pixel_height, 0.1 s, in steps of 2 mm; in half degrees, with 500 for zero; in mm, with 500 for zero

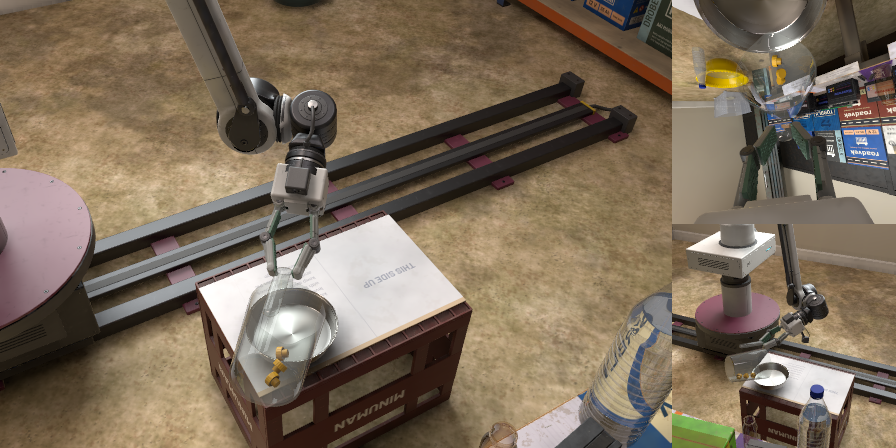R -55 724 653, -14 39 -91, 99 0 -16, 23. Camera 1211, 2 70 72, 100 -2 0

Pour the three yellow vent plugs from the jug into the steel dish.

R286265242493500501478
